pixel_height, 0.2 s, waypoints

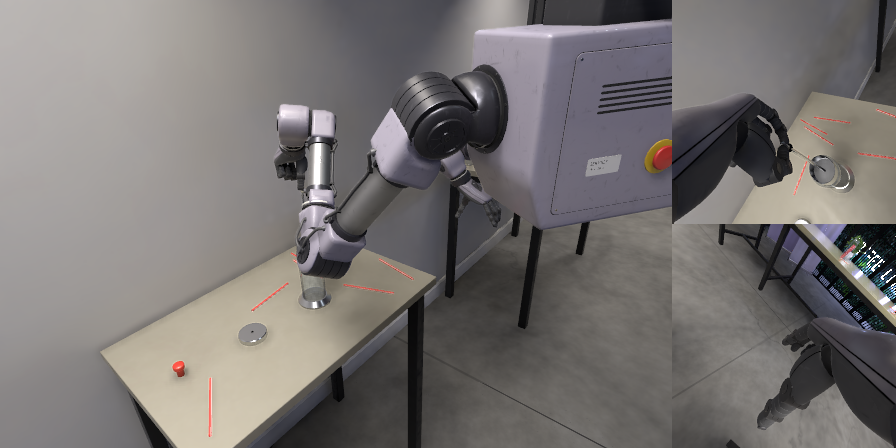R 412 629 1240, -2 100 6, 93 4 -38, 96, tips 15 -12 123, 26 105 124, 5 106 125, -16 106 122, -40 102 103. L -126 412 1047, 1 100 -5, 29 -5 -96, 0, tips 15 -37 108, 21 -53 109, 5 -45 63, -12 -43 56, -28 -39 51. Base. Camera 763, -3 45 89, 100 8 0

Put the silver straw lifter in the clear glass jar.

L300195331501501500500t501494498i499506497m500500500r500500500l500500500 B500500500
